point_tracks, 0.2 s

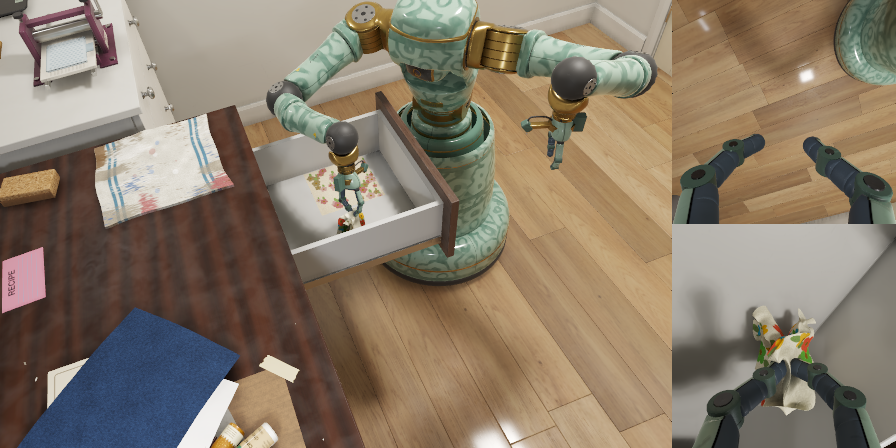R 36 -28 1192, 14 86 50, 80 19 -56, 0, tips 0 -3 97, 0 7 98. L 395 -119 992, 10 65 75, 10 -76 64, 22, tips 0 17 97, 0 -16 97. Camera 1528, -10 -65 -76
0: (344.4, 160.4, 1.133)
1: (347.8, 209.6, 1.198)
2: (355.2, 211.2, 1.187)
3: (0.000, -0.003, 0.097)
4: (0.000, 0.007, 0.098)
10: (565.4, 104.2, 0.902)
11: (549.3, 149.9, 1.006)
12: (553.0, 165.7, 0.978)
13: (0.000, 0.017, 0.097)
14: (0.000, -0.016, 0.097)

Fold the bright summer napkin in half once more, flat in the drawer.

0: (347.0, 160.6, 1.136)
1: (349.4, 209.8, 1.200)
2: (355.0, 212.7, 1.186)
3: (0.000, 0.011, 0.090)
4: (0.000, -0.013, 0.087)
10: (565.4, 104.1, 0.902)
11: (549.2, 149.8, 1.006)
12: (552.9, 165.7, 0.978)
13: (0.000, 0.017, 0.096)
14: (0.000, -0.017, 0.097)
